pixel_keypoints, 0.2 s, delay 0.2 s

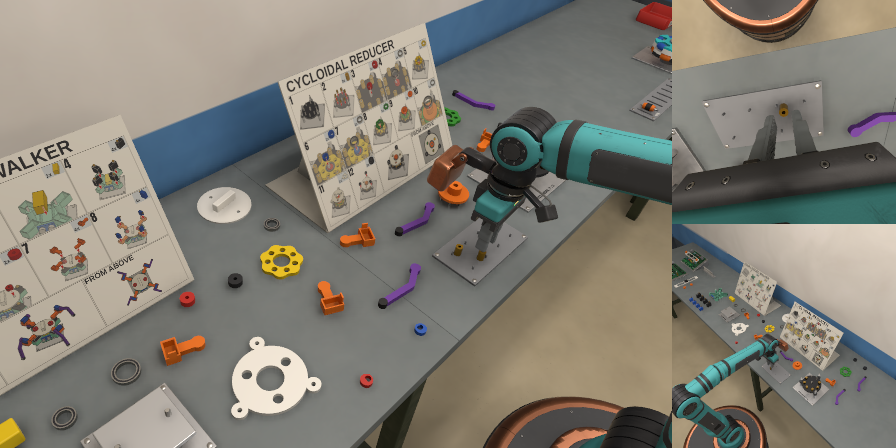R 279 30 992, -7 72 69, -66 48 -57, 22. Base. Camera 741, 7 -72 -69

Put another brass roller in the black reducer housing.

R665458512 B500500500
